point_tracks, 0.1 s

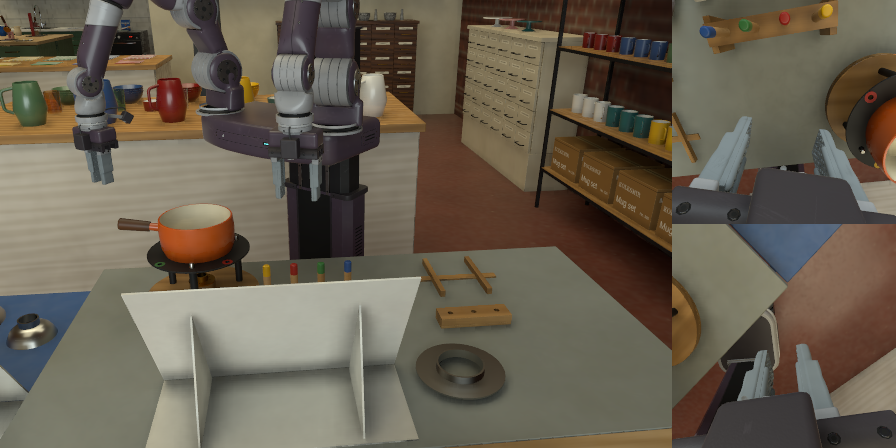R -562 -112 1342, 1 92 39, -87 -18 46, 25. L -74 -62 1080, 1 92 39, -97 -8 22, 61. Base. Camera 645, -1 -92 -38
0: (92.5, 127.1, 1.296)
1: (107.8, 177.8, 1.332)
2: (95.1, 175.1, 1.353)
10: (294.5, 129.8, 1.033)
11: (277.1, 189.6, 1.088)
12: (317.1, 192.3, 1.071)
base: (0.000, 0.000, 0.000)

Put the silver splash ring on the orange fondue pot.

0: (92.5, 127.1, 1.296)
1: (107.8, 177.8, 1.332)
2: (95.0, 175.0, 1.353)
10: (310.9, 138.8, 1.020)
11: (286.1, 198.2, 1.079)
12: (340.0, 202.4, 1.054)
